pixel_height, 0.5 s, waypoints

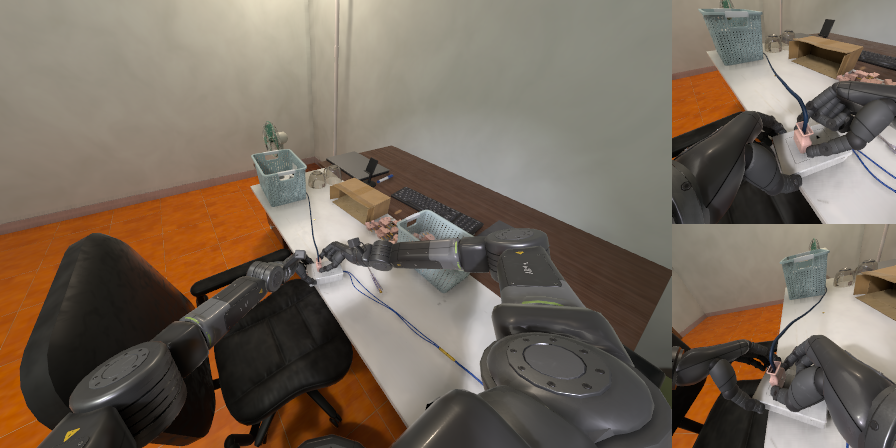R -38 584 506, -73 66 -19, -29 -5 96, 15, tips 16 27 124, 15 68 125, 6 45 63, -10 43 56, -22 42 51. L -71 614 495, 58 80 14, 24 0 -97, 65, tips 16 -8 124, 22 -87 126, 4 -88 125, -12 -85 122, -27 -84 109. Camera 645, 1 63 78, 100 -2 0

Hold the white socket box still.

R320259080500500496511t499491500i500506500m500499506r500498504l501497503 L311272030500500500485t499474497i499515499m500507500r501503500
